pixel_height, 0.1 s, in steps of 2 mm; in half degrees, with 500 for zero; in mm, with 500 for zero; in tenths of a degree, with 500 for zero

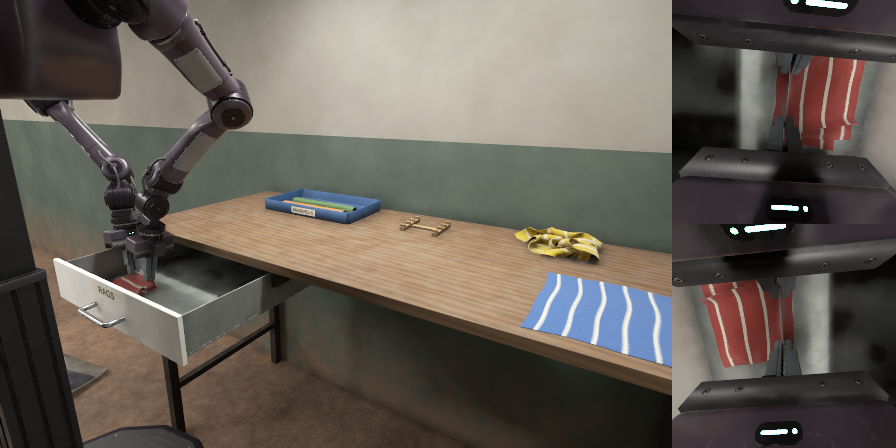R -514 447 1002, -18 98 3, 55 7 83, 2. L -580 447 1048, 11 98 -16, -55 -7 -83, 3. Base. Camera 1202, 0 28 96, 100 0 0

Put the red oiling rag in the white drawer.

R149275378500501500515 L132268378501500500510 B500500500
